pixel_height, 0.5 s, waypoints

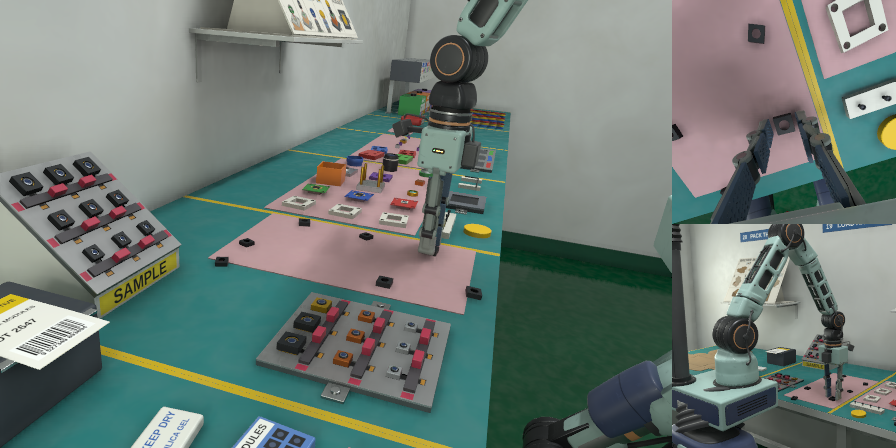R 181 302 794, -1 100 0, 41 0 91, 34. Base. Camera 330, 3 34 94, 100 -8 0

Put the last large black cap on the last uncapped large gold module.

R430239023500499500500 B500500500
